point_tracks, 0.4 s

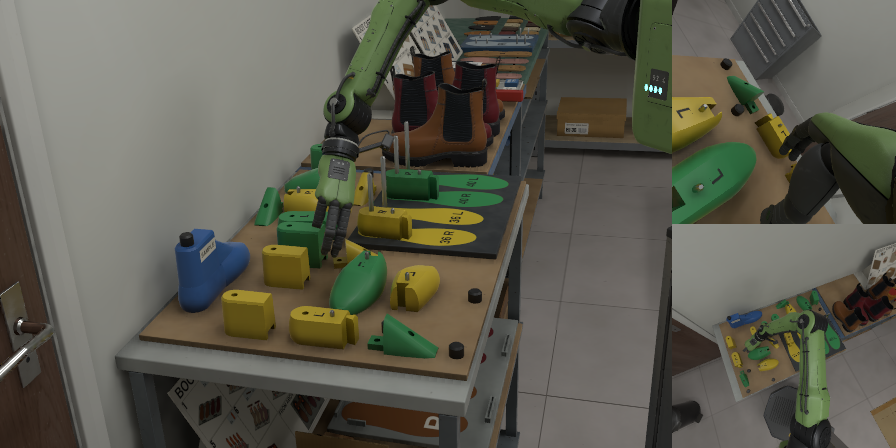R -9 24 1461, -22 89 40, -1 40 -91, 68, tips 15 5 124, 24 88 126, 7 88 125, -10 40 66. Base. Camera 746, -7 -91 -41
0: (345.5, 173.6, 1.414)
1: (330.2, 226.6, 1.502)
2: (329.4, 247.9, 1.421)
3: (0.015, 0.005, 0.124)
4: (0.024, 0.088, 0.126)
5: (0.007, 0.088, 0.125)
6: (-0.010, 0.040, 0.066)
base: (0.000, 0.000, 0.000)

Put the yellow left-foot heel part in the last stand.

0: (345.9, 173.5, 1.414)
1: (330.4, 226.5, 1.502)
2: (329.6, 247.7, 1.421)
4: (0.024, 0.088, 0.125)
5: (0.007, 0.089, 0.126)
base: (0.000, 0.000, 0.196)
